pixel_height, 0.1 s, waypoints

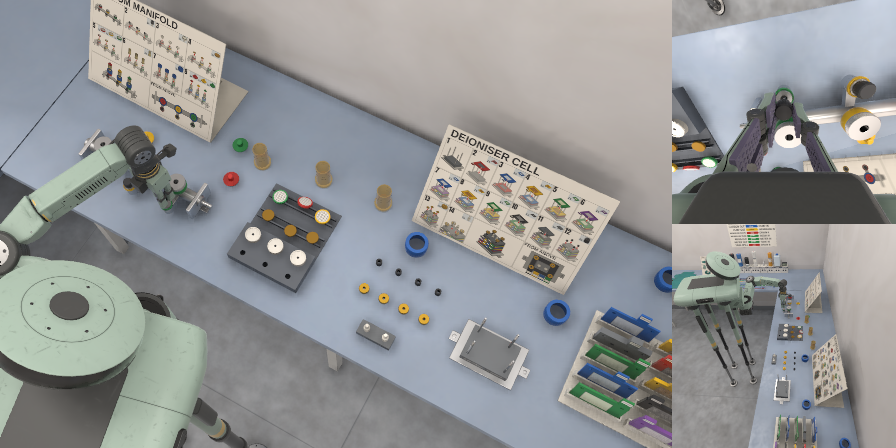R -467 1663 801, 0 100 0, -79 0 62, 21. Base. Camera 1771, -2 92 40, 100 2 0

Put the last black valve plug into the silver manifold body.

R161196098500500499492 B500500500
